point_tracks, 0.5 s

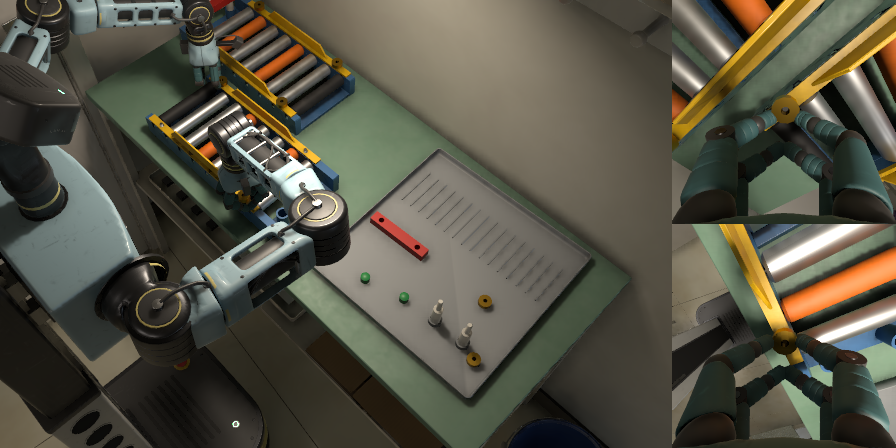R -192 -49 1425, 0 52 85, 93 -32 20, 19, tips 18 -17 130, 19 18 131, -19 6 126, -19 -4 126. L -301 -344 1609, -1 53 85, 8 85 -52, 15, tips 18 17 129, 19 -14 130, -19 -5 125, -19 5 126. Base. Camera 1264, 0 -53 -85
0: (237.4, 165.7, 1.323)
1: (235.5, 202.5, 1.421)
2: (253.1, 196.7, 1.429)
3: (0.018, -0.017, 0.130)
4: (0.019, 0.018, 0.131)
5: (-0.019, 0.006, 0.126)
6: (-0.019, -0.004, 0.126)
10: (201.0, 40.9, 1.507)
11: (208.9, 84.3, 1.600)
12: (209.2, 73.6, 1.618)
13: (0.018, 0.017, 0.129)
14: (0.019, -0.014, 0.130)
15: (-0.019, -0.005, 0.125)
16: (-0.019, 0.005, 0.126)
base: (0.000, 0.000, 0.000)

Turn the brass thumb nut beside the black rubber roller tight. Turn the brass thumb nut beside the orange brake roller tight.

0: (237.5, 166.3, 1.323)
1: (238.9, 202.1, 1.422)
2: (249.6, 198.7, 1.427)
3: (0.019, 0.006, 0.119)
4: (0.018, -0.020, 0.108)
5: (-0.019, -0.016, 0.112)
6: (-0.019, 0.018, 0.111)
10: (203.0, 38.3, 1.509)
11: (209.7, 79.5, 1.606)
12: (212.8, 73.7, 1.616)
13: (0.018, -0.001, 0.122)
14: (0.019, 0.013, 0.115)
15: (-0.019, 0.009, 0.118)
16: (-0.019, -0.010, 0.118)
base: (0.000, 0.000, 0.001)
